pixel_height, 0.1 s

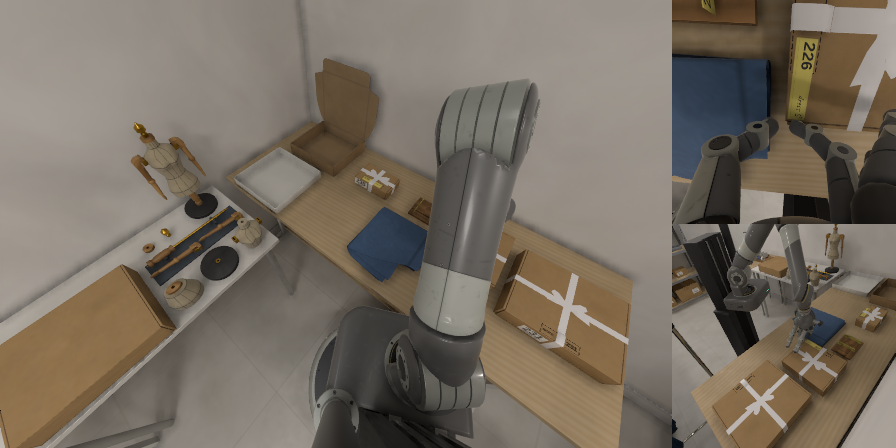R 404 757 386, -6 100 5, 77 7 -63, 14, tips 0 -20 176, 30 125 157, 0 17 178, -30 124 157. Base. Camera 836, 0 83 55, 100 0 0

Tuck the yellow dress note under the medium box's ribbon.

R444246079500500500501t500500500i500500501m500500500r500500500 B500500500
